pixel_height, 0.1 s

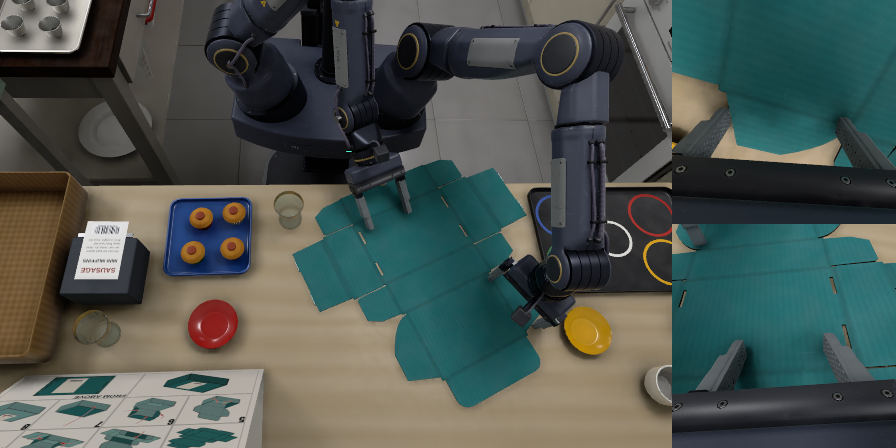R 150 857 408, 35 62 -71, -90 0 -44, 80. L 396 860 231, 0 100 4, -63 -4 78, 110. Base. Camera 875, 4 91 41, 100 -5 0

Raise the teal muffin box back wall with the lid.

R385216008503500502500 L512296015501500500500 B500500500
